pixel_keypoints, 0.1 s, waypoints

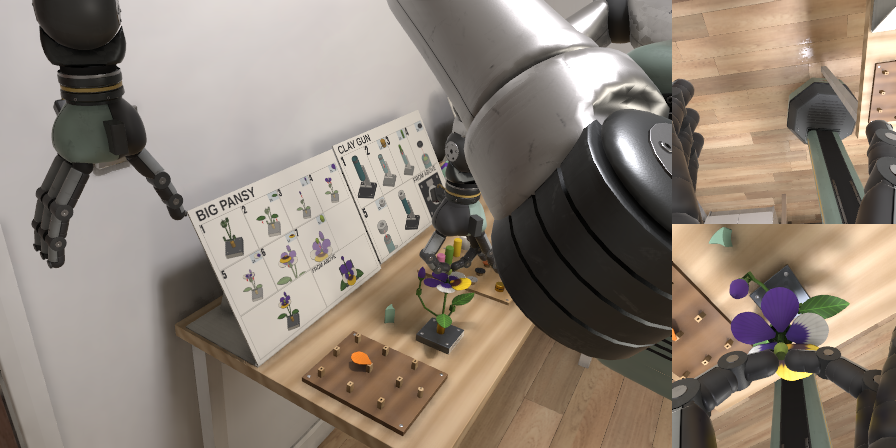R 208 85 985, -3 89 46, 93 -15 35, 4, tips 0 -13 129, 23 90 139, 0 8 130, -23 89 140. L -252 2 623, -3 89 45, 74 -28 61, 126, tips 0 76 145, 23 -74 147, 0 -74 147, -23 -74 147. Base. Camera 667, 3 -89 -45

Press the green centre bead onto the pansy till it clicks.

R622481498608570499617568497t500503499i500504496m500496497r500505496 L263348499339475500214530500 B500500500
